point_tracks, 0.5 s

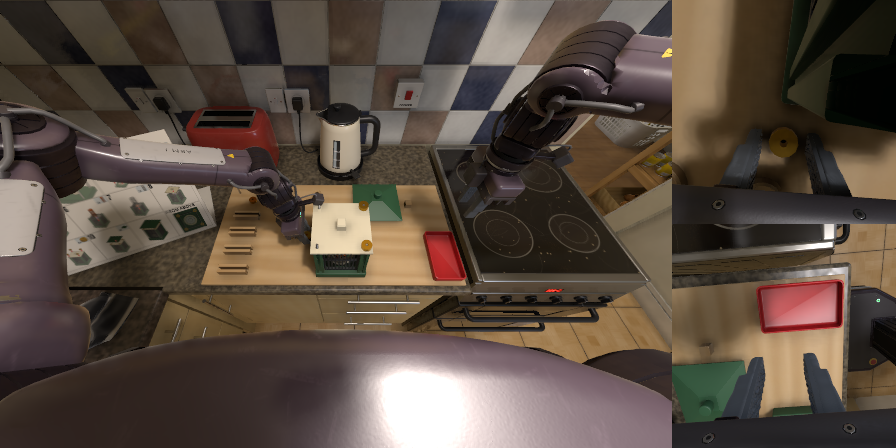R 298 -42 506, 0 54 84, 0 84 -54, 34. L -93 32 691, 24 51 83, 4 84 -53, 38. Base. Head 0 57. Camera 628, 0 -54 -84
0: (499.6, 163.7, 0.405)
1: (463.0, 195.0, 0.520)
2: (470.6, 214.0, 0.491)
10: (289.1, 211.8, 0.592)
11: (304.6, 241.6, 0.675)
12: (305.1, 225.3, 0.706)
base: (0.000, 0.000, 0.000)
head: (0.001, 0.999)

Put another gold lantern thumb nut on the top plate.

0: (499.8, 163.8, 0.405)
1: (463.1, 195.1, 0.520)
2: (470.7, 214.1, 0.491)
10: (289.0, 211.8, 0.592)
11: (304.6, 238.8, 0.681)
12: (305.0, 227.9, 0.702)
head: (0.004, 0.998)
